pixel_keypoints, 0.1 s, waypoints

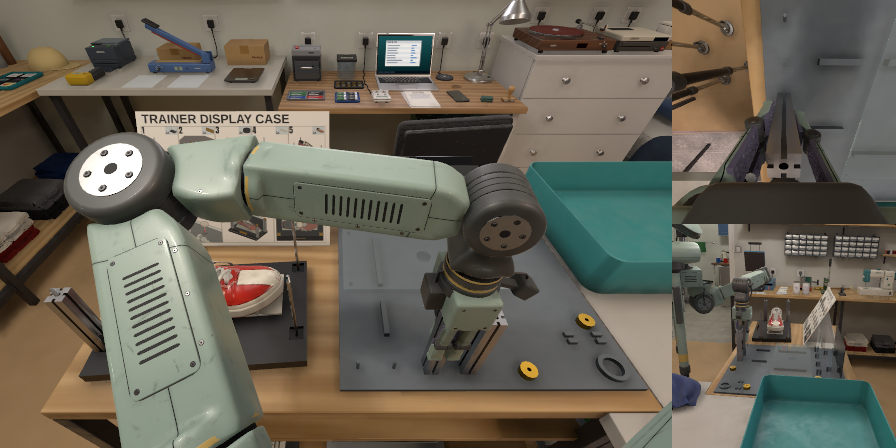R 156 170 468, 0 75 66, -1 -66 75, 24. Base. Head -29 41. Camera 536, 0 -75 -66

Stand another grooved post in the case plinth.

R632573447612670465605640449 B500500500 E503500
